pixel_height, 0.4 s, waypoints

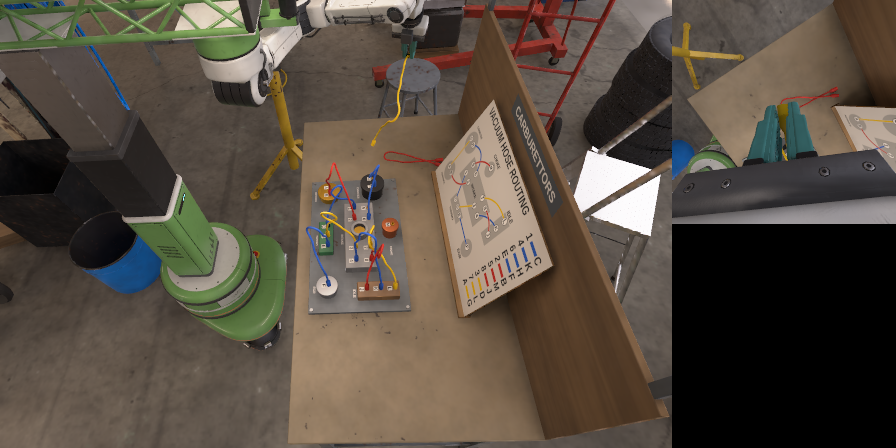R 179 720 1097, 8 97 24, 94 0 -33, 12. Base. Camera 1125, -5 84 55, 100 7 0

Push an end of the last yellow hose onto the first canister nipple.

R408051406500500500488
